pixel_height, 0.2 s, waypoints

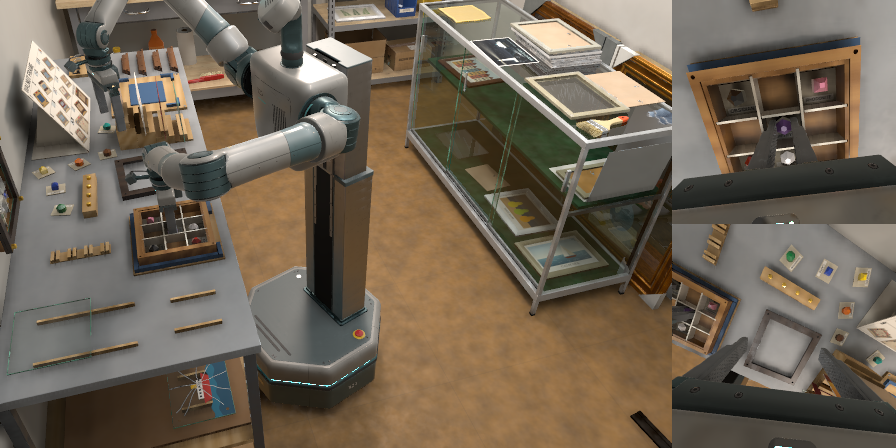R -668 936 1663, 0 100 0, -61 0 79, 128. L -462 1160 1399, 0 100 1, -30 0 95, 24. Base. Camera 1190, 1 63 78, 100 -2 0

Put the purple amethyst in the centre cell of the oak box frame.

R111117254500500500500 L172229030499500500515
